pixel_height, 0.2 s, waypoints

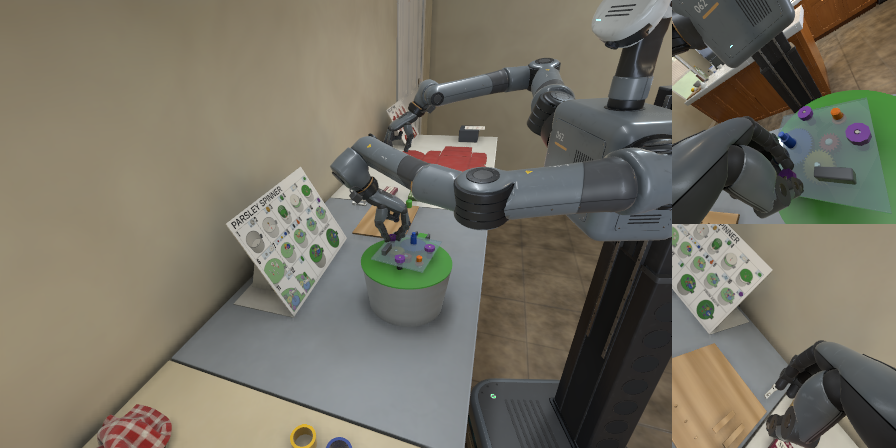R 207 406 1330, 0 100 -1, -100 0 9, 31, tips 17 23 123, 26 70 125, 6 70 125, -13 40 66. L 113 492 841, 0 100 -1, -100 0 -10, 12, tips 25 -33 122, 25 -62 123, 6 -61 123, -14 -42 57. Base. Camera 662, -4 47 88, 100 7 0

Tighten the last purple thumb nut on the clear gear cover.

R399148256500500500499t500500500i500500500m500500500r500500500 L391234171500502500488t499495499i500502500m500502499r500500500 B500500500
